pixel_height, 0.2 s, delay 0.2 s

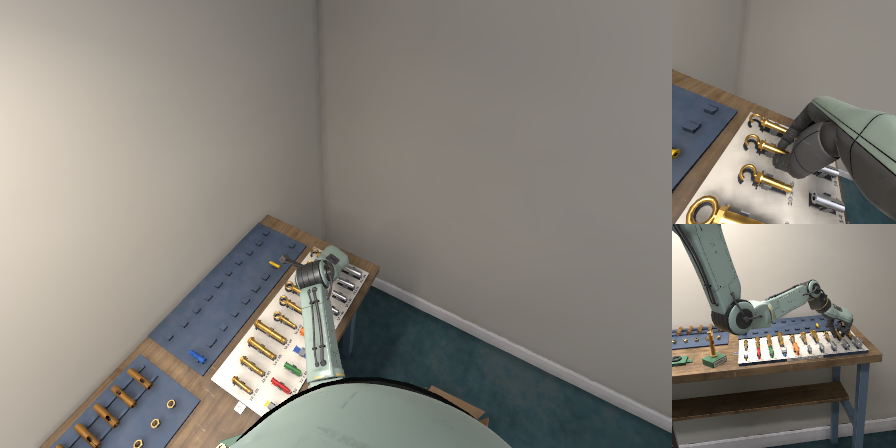R -38 873 556, -17 97 18, 58 -5 81, 2, tips 20 41 149, 21 71 150, 8 54 76, -13 51 67. Base. Camera 910, 0 76 65, 100 0 0

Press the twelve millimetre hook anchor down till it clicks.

R323270038500500500506t500497500i499503500m500499503r500498503
